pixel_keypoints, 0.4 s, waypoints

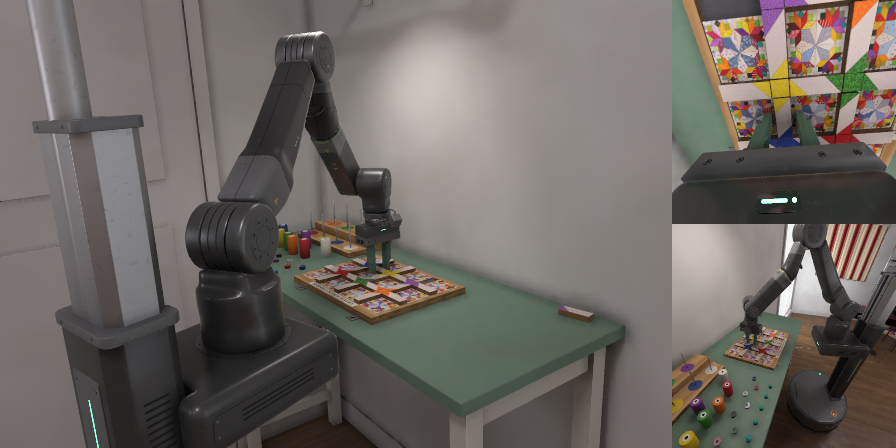R 113 113 1380, 6 97 24, -84 18 -50, 34. Base. Camera 478, -6 -97 -24

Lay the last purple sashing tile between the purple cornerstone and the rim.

R541492497551556497535563497 B500500499
